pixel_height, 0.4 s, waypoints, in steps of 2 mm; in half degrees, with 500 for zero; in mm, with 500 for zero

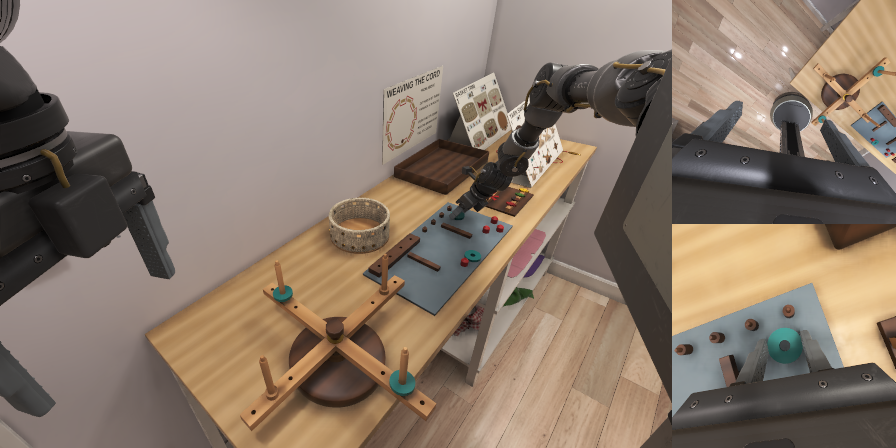R 387 728 1065, -32 86 39, 77 0 64, 46. L -178 201 177, 0 100 0, 28 0 96, 110. Camera 1552, -3 58 82, 100 5 0

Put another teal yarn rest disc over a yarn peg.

R455202437500498500490 L104317676
